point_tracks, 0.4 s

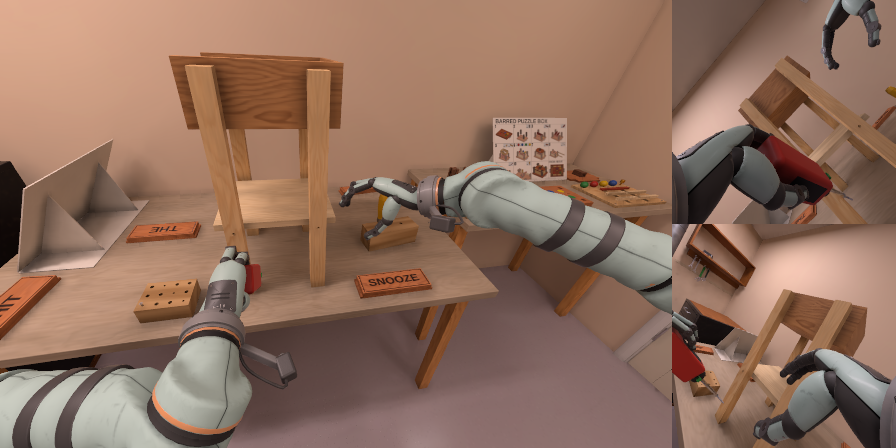R 38 -11 465, -62 59 52, -55 -80 26, 59, tips 13 3 104, 18 75 105, 3 75 105. L -146 85 412, -16 13 98, 10 99 -12, 37, tips 14 -14 104, 18 -63 105, 4 -64 105. Base. Head -11 21. Camera 1302, 4 -83 -55
0: (408.1, 169.1, 0.403)
1: (369.5, 234.7, 0.455)
2: (343.9, 199.2, 0.475)
3: (0.013, 0.003, 0.104)
4: (0.018, 0.075, 0.105)
5: (0.003, 0.075, 0.105)
10: (221.8, 285.1, 0.295)
11: (242.6, 296.1, 0.409)
12: (240.4, 259.3, 0.416)
13: (0.014, -0.014, 0.104)
14: (0.018, -0.063, 0.105)
15: (0.004, -0.064, 0.105)
base: (0.000, 0.000, 0.000)
head: (-0.195, 0.366)

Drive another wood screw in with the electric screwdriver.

0: (411.8, 174.9, 0.431)
1: (362.5, 231.7, 0.465)
2: (345.9, 195.1, 0.496)
10: (272.6, 341.3, 0.282)
11: (278.0, 317.4, 0.401)
12: (275.8, 290.3, 0.399)
13: (0.015, -0.034, 0.100)
14: (0.018, -0.051, 0.103)
15: (0.004, -0.057, 0.104)
